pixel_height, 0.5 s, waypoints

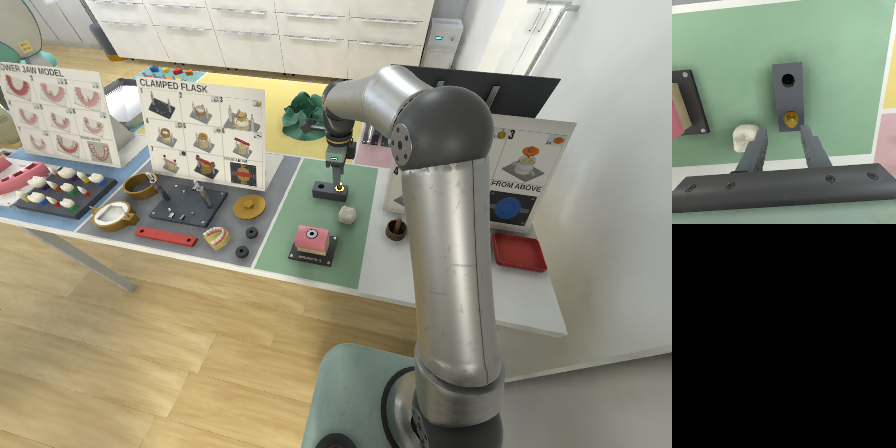R 8 505 559, 0 100 0, 21 0 98, 40. Camera 605, 0 80 60, 100 0 0

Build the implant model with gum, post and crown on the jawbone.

R339176086501500500500
